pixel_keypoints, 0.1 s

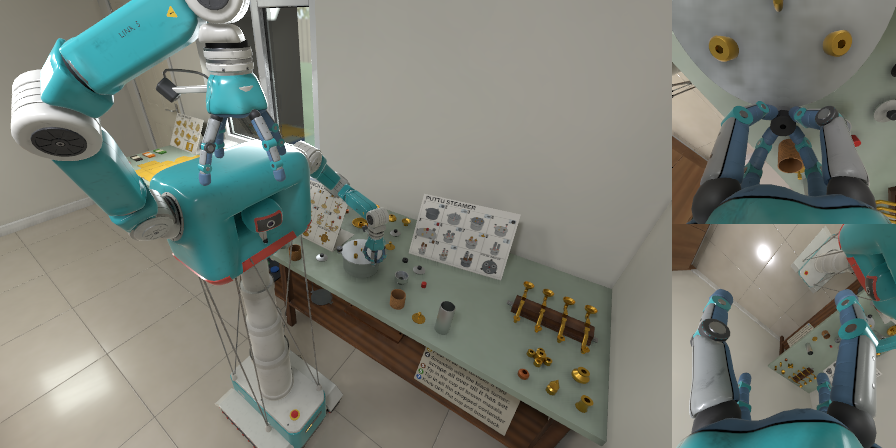R -138 -97 481, 0 83 55, 62 -44 66, 126, tips 0 -73 123, 72 0 123, 0 72 123, -72 0 123. L 163 152 1321, 1 83 55, 33 -52 79, 21, tips 0 16 123, 18 0 123, 0 -18 123, -16 0 123. Base. Camera 970, 0 -84 -55

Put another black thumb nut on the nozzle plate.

R396280500t500500500i500500500m500500500r500500500 L539520503538551498536556507t500489494i486500493m500516491r515500492
